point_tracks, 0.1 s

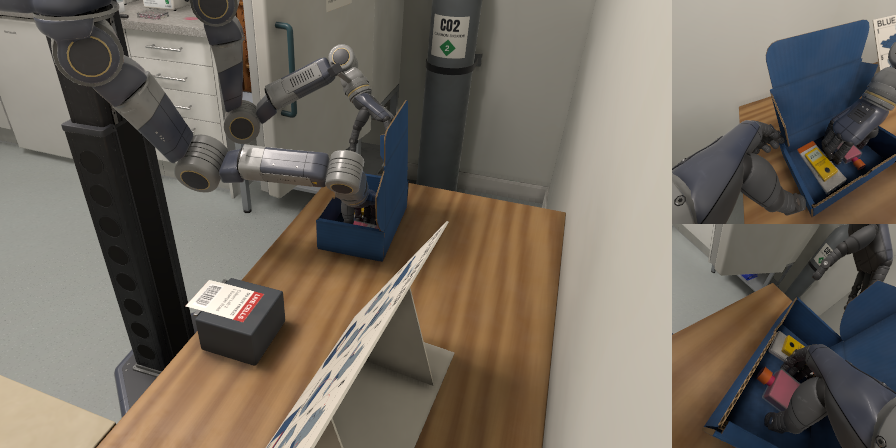R 46 13 1222, 3 84 55, 33 -53 79, 65, tips 15 7 125, 21 85 125, 4 87 125, -13 87 122, -28 89 109. L 86 -178 1293, -14 98 13, -90 -18 39, 81, tips 15 1 124, 20 -96 125, 4 -94 125, -13 -94 121, -28 -95 107. Base. Camera 1507, -1 -83 -56
0: (354.5, 182.6, 1.156)
1: (349.3, 238.8, 1.189)
2: (360.3, 219.0, 1.255)
3: (0.015, 0.007, 0.125)
4: (0.021, 0.085, 0.125)
5: (0.004, 0.087, 0.125)
6: (-0.013, 0.087, 0.122)
7: (-0.028, 0.089, 0.109)
10: (378.0, 99.3, 1.277)
11: (351.5, 146.9, 1.312)
12: (390.2, 152.3, 1.273)
13: (0.015, 0.001, 0.124)
14: (0.020, -0.096, 0.125)
15: (0.004, -0.094, 0.125)
16: (-0.013, -0.094, 0.121)
17: (-0.028, -0.095, 0.107)
base: (0.000, 0.000, 0.000)

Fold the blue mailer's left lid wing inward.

0: (353.9, 188.6, 1.166)
1: (347.6, 245.2, 1.193)
2: (359.4, 224.6, 1.266)
3: (0.015, 0.006, 0.125)
4: (0.019, 0.093, 0.125)
5: (0.004, 0.090, 0.126)
10: (371.2, 103.8, 1.248)
11: (349.6, 155.0, 1.282)
12: (389.2, 156.1, 1.242)
14: (0.021, -0.093, 0.126)
17: (-0.028, -0.095, 0.108)
